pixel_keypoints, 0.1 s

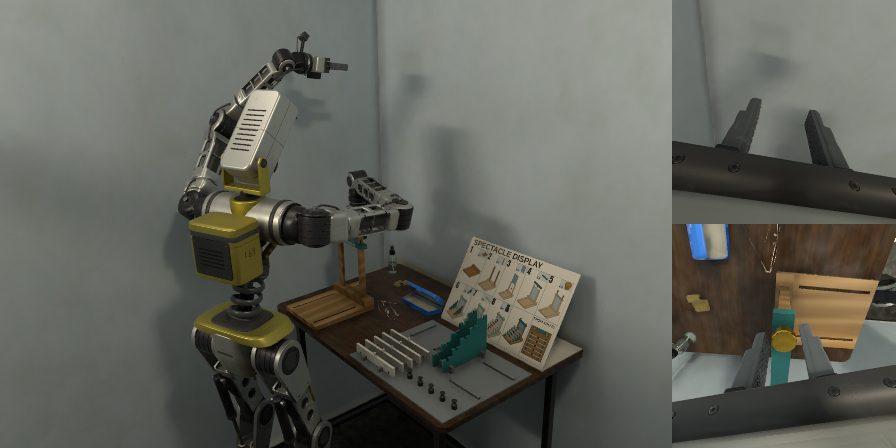R 85 47 2081, 6 94 34, -62 30 -73, 33. L 11 -519 1969, 83 -6 56, 55 25 -80, 48. Base. Camera 1018, -6 -94 -33

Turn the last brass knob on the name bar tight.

R522471500526515502521523499 L471260500 B500500500
